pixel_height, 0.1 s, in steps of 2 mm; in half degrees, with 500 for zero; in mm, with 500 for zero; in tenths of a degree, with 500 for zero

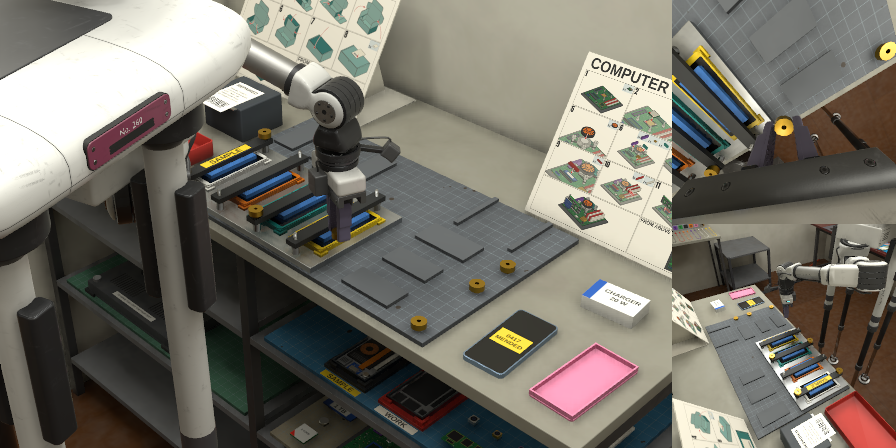R -9 978 1505, 0 100 0, 39 -1 -92, 25. Base. Camera 1929, -1 54 84, 100 2 0

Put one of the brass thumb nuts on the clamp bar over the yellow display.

R315219476501494500493 B500500500
